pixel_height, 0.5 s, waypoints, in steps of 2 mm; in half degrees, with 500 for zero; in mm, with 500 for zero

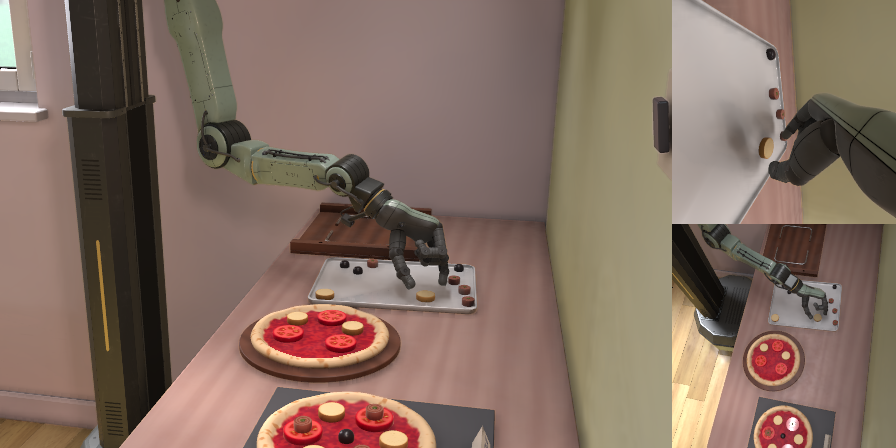R 179 560 1442, 17 75 -63, 96 0 27, 29, tips 19 23 148, 19 90 150, 8 53 89, -14 48 80. Camera 1404, 0 30 96, 100 0 0

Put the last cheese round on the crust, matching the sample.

R425288411501498500501t500499500i500500500m500500499r500500500
